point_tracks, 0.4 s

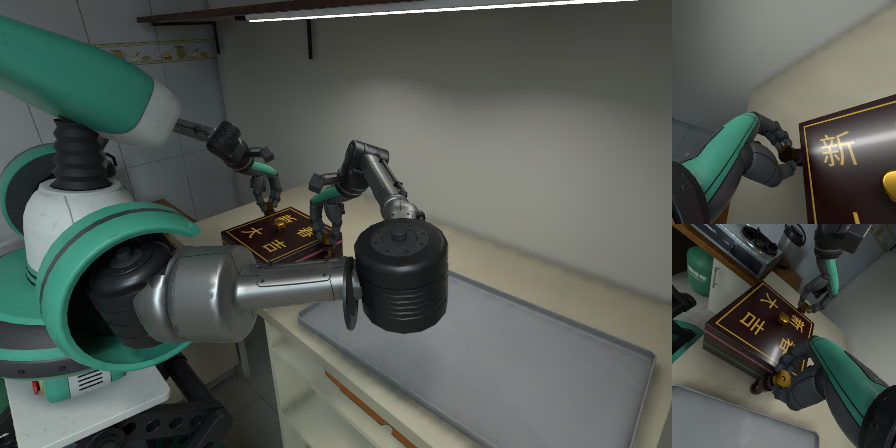R -18 27 844, 3 89 45, -65 -32 69, 18, tips 15 30 124, 24 62 125, 6 65 125, -10 40 59, -21 40 54. L -177 -50 1011, 3 89 45, -48 41 -78, 19, tips 15 -29 124, 24 -64 125, 6 -63 125, -10 -40 60, -20 -39 55. Base. Camera 529, -3 -89 -46
0: (324.1, 183.7, 0.791)
1: (332.2, 238.6, 0.831)
2: (321.0, 232.5, 0.858)
3: (0.015, 0.030, 0.124)
4: (0.024, 0.062, 0.125)
5: (0.006, 0.065, 0.125)
6: (-0.010, 0.040, 0.059)
7: (-0.021, 0.040, 0.054)
10: (261.9, 159.1, 0.957)
11: (262.4, 206.5, 0.996)
12: (271.6, 200.9, 1.026)
13: (0.015, -0.029, 0.124)
14: (0.024, -0.064, 0.125)
15: (0.006, -0.063, 0.125)
16: (-0.010, -0.040, 0.060)
17: (-0.020, -0.039, 0.055)
base: (0.000, 0.000, 0.000)

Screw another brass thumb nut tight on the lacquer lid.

0: (323.4, 183.6, 0.790)
1: (325.4, 237.9, 0.834)
2: (326.4, 232.8, 0.854)
3: (0.019, 0.056, 0.114)
4: (0.022, 0.050, 0.121)
5: (0.005, 0.051, 0.119)
6: (-0.010, 0.041, 0.056)
7: (-0.021, 0.041, 0.051)
10: (261.4, 158.3, 0.958)
11: (262.4, 203.5, 1.009)
12: (271.5, 202.2, 1.015)
13: (0.017, -0.055, 0.115)
14: (0.022, -0.051, 0.121)
15: (0.006, -0.052, 0.121)
16: (-0.010, -0.041, 0.057)
17: (-0.021, -0.040, 0.052)
